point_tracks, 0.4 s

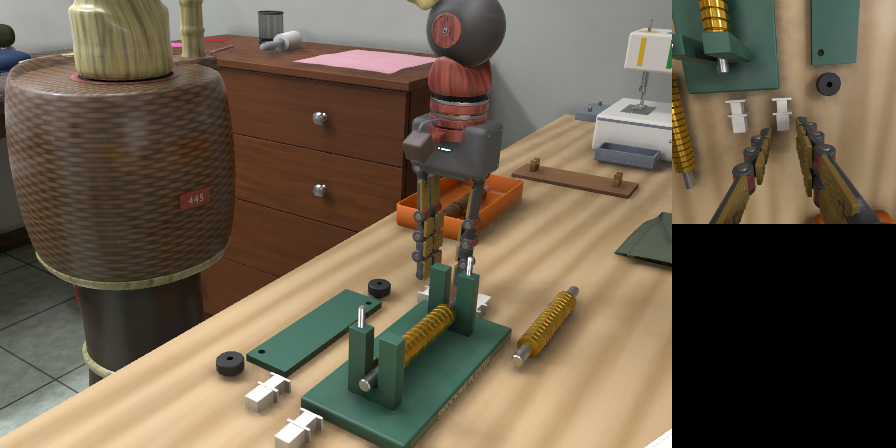R 133 48 798, -1 92 38, -80 -24 55, 30. Camera 383, 1 -93 -38
0: (452.4, 168.6, 0.752)
1: (462.9, 268.2, 0.785)
2: (426.2, 257.1, 0.812)

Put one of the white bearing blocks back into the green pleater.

0: (452.1, 180.0, 0.757)
1: (462.7, 278.6, 0.789)
2: (426.1, 267.3, 0.816)
